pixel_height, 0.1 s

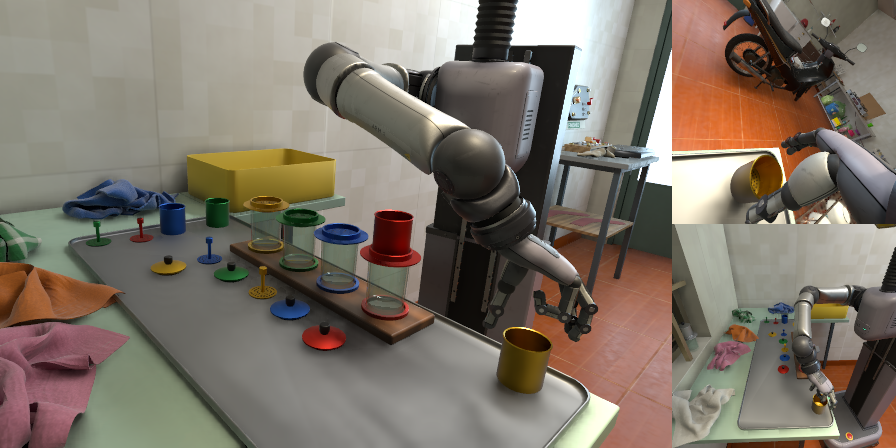R 234 247 452, 0 100 0, 99 0 -13, 77, tips 12 -5 105, 20 85 105, 6 84 105, -8 34 55. Base. Camera 327, 2 30 95, 100 -6 0

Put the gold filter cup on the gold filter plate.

R529326074500500500498t500503500i500496500m499496500r500500499 B500500500
